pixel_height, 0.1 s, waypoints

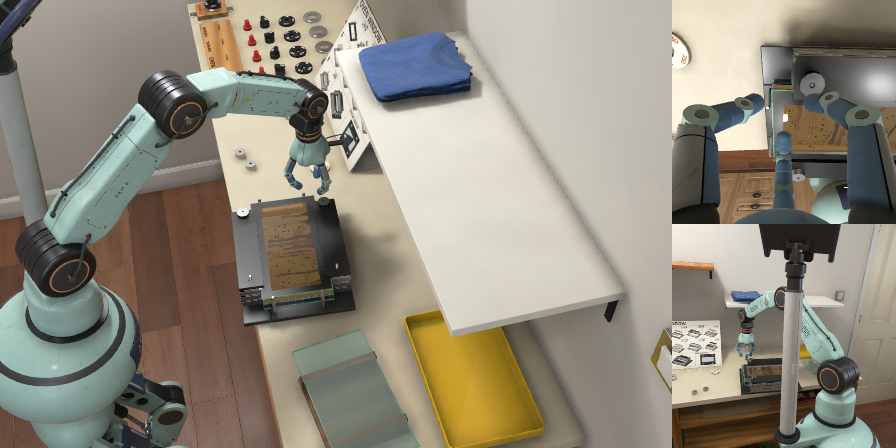R -99 1363 1409, 0 100 0, -34 0 -94, 46, tips 0 -31 146, 27 16 147, -27 15 146. Base. Camera 1491, -2 73 68, 100 3 0

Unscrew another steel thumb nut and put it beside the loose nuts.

R321189128500534500499t500501500i500500500m500500500 B500499500
